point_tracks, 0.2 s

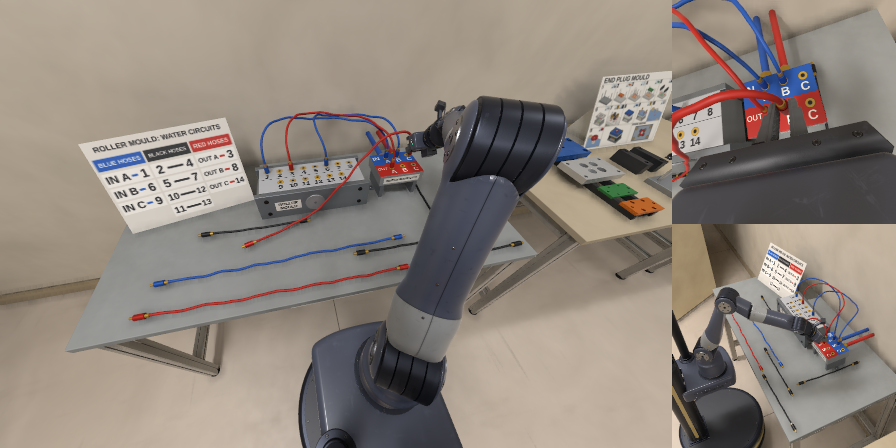R 259 -256 764, -16 -7 99, 98 -17 14, 15. Base. Head -11 50. Camera 1425, 0 -64 -77
0: (431.4, 137.4, 0.646)
1: (406.2, 148.7, 0.762)
2: (415.8, 147.5, 0.767)
base: (0.000, 0.000, 0.000)
head: (-0.199, 0.881)

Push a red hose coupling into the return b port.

0: (424.6, 143.6, 0.679)
1: (403.8, 152.6, 0.796)
2: (409.1, 152.0, 0.799)
